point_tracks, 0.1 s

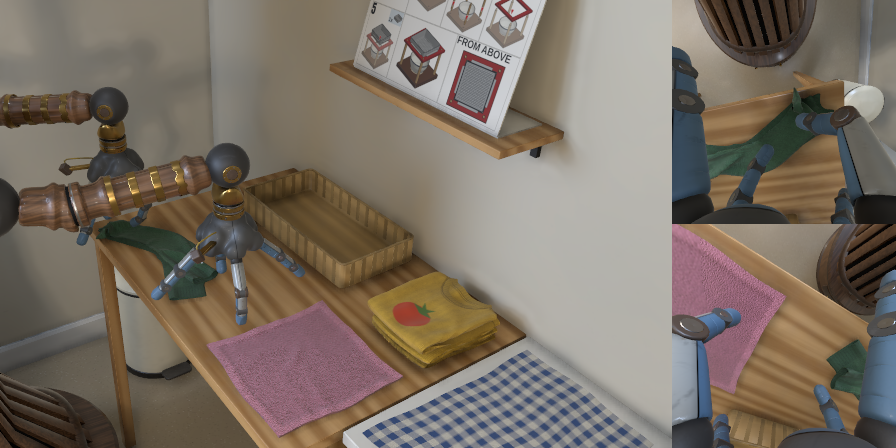R -214 133 1517, -5 85 52, -34 -50 80, 155, tips 0 -91 179, 146 0 158, 0 84 179, -146 0 157. L -512 -17 1779, -6 85 52, -93 -23 28, 52, tips 0 36 178, 144 0 159, 0 -35 177, -144 0 160. Base. Camera 998, 5 -85 -52
0: (228.5, 238.6, 1.455)
1: (239.9, 314.4, 1.448)
2: (220.5, 264.8, 1.587)
3: (0.000, -0.091, 0.179)
4: (0.146, 0.000, 0.158)
5: (0.000, 0.084, 0.179)
6: (-0.146, 0.000, 0.157)
10: (115.3, 170.8, 1.717)
11: (107.3, 212.2, 1.789)
12: (133.0, 219.2, 1.769)
13: (0.000, 0.036, 0.178)
14: (0.144, 0.000, 0.159)
15: (0.000, -0.035, 0.177)
16: (-0.144, 0.000, 0.160)
base: (0.000, 0.000, 0.000)

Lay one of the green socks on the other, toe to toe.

0: (227.0, 236.8, 1.463)
1: (238.6, 309.2, 1.463)
2: (219.2, 265.4, 1.587)
3: (0.000, -0.083, 0.179)
5: (0.000, 0.072, 0.179)
6: (-0.145, 0.000, 0.158)
10: (113.6, 170.3, 1.716)
11: (105.3, 211.3, 1.790)
12: (131.8, 219.1, 1.767)
13: (0.000, 0.039, 0.179)
14: (0.146, 0.000, 0.156)
15: (0.000, -0.039, 0.179)
16: (-0.146, 0.000, 0.158)
